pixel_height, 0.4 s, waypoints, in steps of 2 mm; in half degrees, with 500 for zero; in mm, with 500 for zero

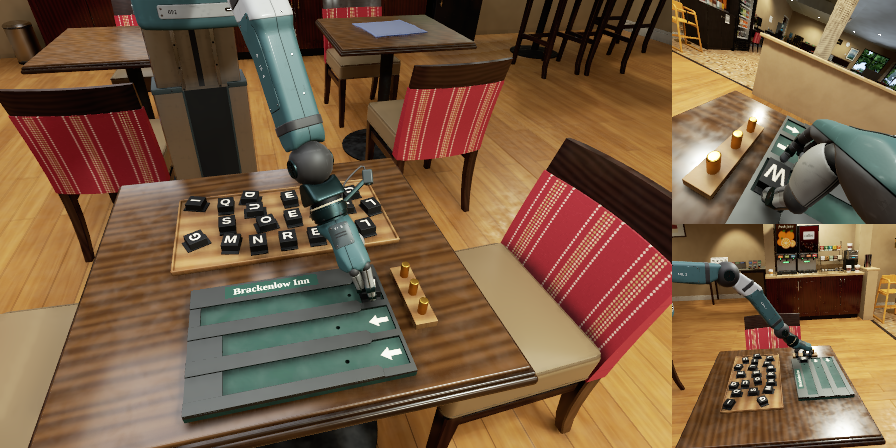R 62 536 502, 32 94 6, 18 0 -98, 26, tips 15 18 124, 15 75 125, 6 43 69. Camera 1328, 1 62 78, 100 -1 0

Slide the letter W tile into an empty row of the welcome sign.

R367282396499496503493t500505500i500494500m500500506
